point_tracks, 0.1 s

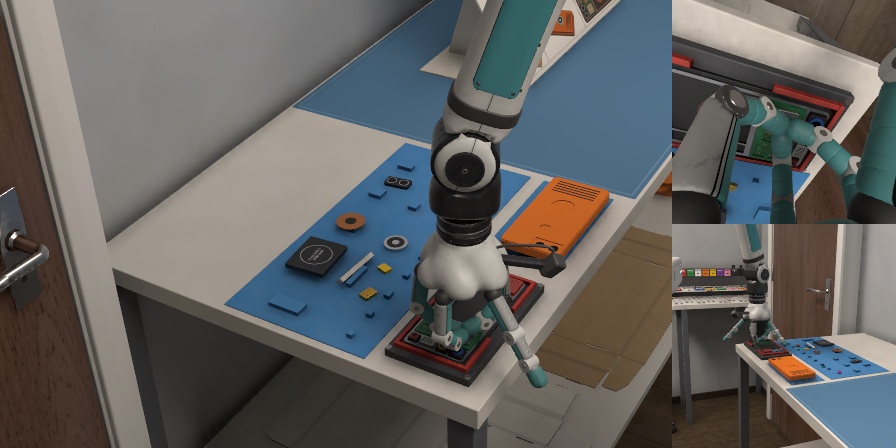R 146 131 1303, 5 82 57, -93 24 -27, 0, tips 0 -6 132, 113 -37 129, 7 4 132, -6 5 132, -111 -36 131. Base. Camera 874, -6 -82 -57
0: (462.4, 252.2, 1.235)
1: (468.4, 333.3, 1.305)
2: (452.9, 337.9, 1.300)
3: (0.000, -0.006, 0.132)
4: (0.113, -0.037, 0.129)
5: (0.007, 0.004, 0.132)
6: (-0.006, 0.005, 0.132)
7: (-0.111, -0.036, 0.131)
base: (0.000, 0.000, 0.000)

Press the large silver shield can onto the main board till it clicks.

0: (464.5, 251.9, 1.236)
1: (478.4, 331.2, 1.308)
2: (450.9, 339.7, 1.299)
3: (0.000, -0.018, 0.132)
4: (0.113, -0.037, 0.130)
5: (0.010, 0.014, 0.133)
6: (-0.010, 0.015, 0.133)
7: (-0.113, -0.037, 0.129)
